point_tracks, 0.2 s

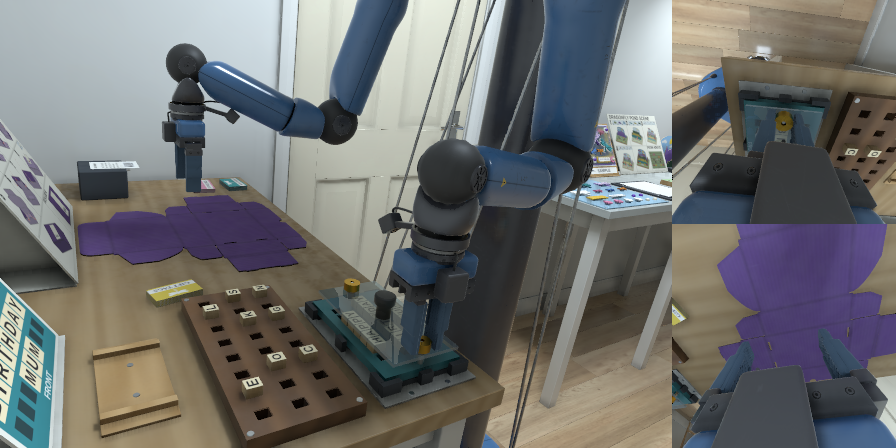R -303 -92 960, -9 94 33, -46 -33 82, 94. L 112 150 609, -9 94 33, -91 6 -42, 25. Base. Camera 369, 9 -94 -33
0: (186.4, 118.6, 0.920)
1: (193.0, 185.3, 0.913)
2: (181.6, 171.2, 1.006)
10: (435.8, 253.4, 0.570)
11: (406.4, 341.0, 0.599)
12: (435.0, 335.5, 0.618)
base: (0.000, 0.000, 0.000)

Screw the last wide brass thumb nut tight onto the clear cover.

0: (186.3, 118.7, 0.920)
1: (192.9, 185.4, 0.913)
2: (181.5, 171.2, 1.006)
10: (435.8, 253.9, 0.569)
11: (413.1, 337.9, 0.608)
12: (428.4, 339.6, 0.608)
